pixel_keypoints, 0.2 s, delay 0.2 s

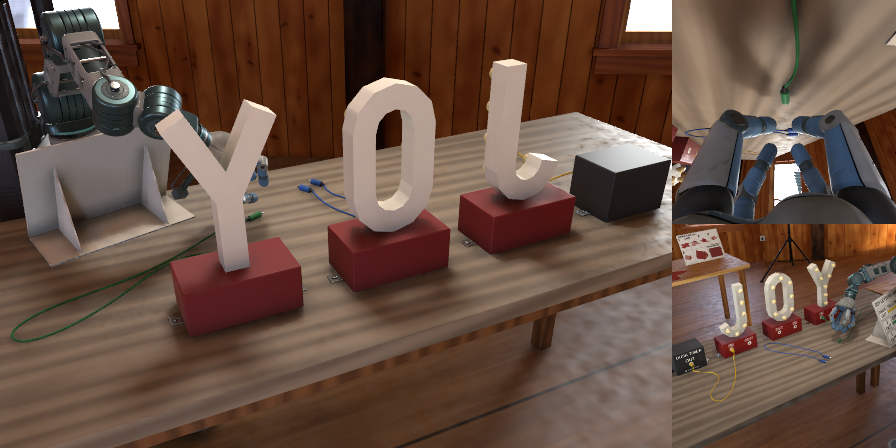R -175 -79 1265, 49 43 76, -12 -83 55, 35, tips 0 -27 157, 27 0 158, 0 27 157, -27 0 158. Base. Camera 599, -3 -88 -47

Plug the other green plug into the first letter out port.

R378397502415457504412425504m500500500r500500500 B500500500
